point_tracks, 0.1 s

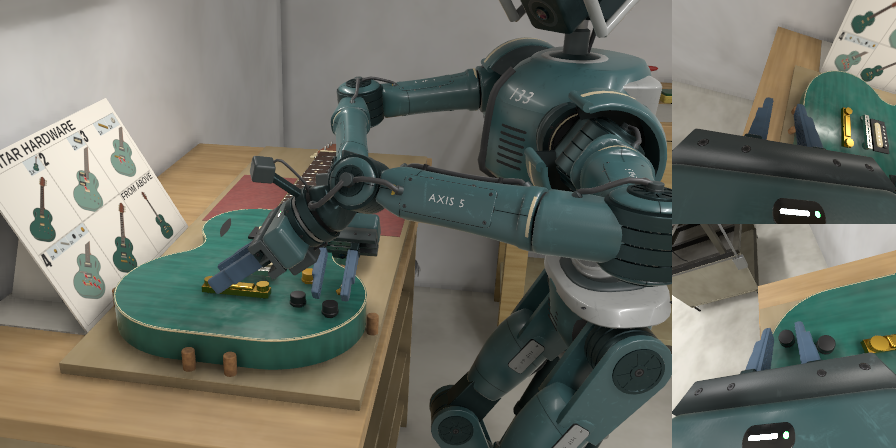R -7 94 1074, -16 84 -52, -98 -8 17, 31. L -135 61 918, -79 51 34, 15 -39 91, 31. Base. Camera 616, 1 -92 -39
0: (342.9, 218.6, 1.137)
1: (347.7, 290.4, 1.070)
2: (312.8, 287.2, 1.079)
10: (300.5, 223.3, 0.877)
11: (230.1, 264.1, 0.941)
12: (218.4, 282.8, 0.895)
base: (0.000, 0.000, 0.000)

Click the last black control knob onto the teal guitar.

0: (342.9, 216.4, 1.136)
1: (347.7, 288.1, 1.069)
2: (312.7, 284.9, 1.078)
10: (300.4, 223.6, 0.877)
11: (230.0, 264.3, 0.941)
12: (218.4, 283.1, 0.895)
